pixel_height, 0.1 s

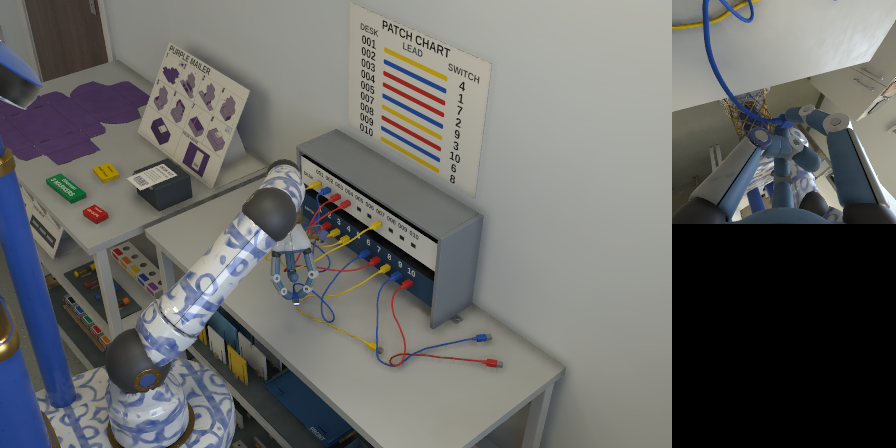R -86 1153 1313, 9 82 -56, 15 -57 -81, 20, tips 0 29 102, 13 3 143, -12 3 144. Base. Camera 1291, 0 59 80, 100 0 0

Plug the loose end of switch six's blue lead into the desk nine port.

R304286149500468499485t500500500i486498493m515499492 B500500500
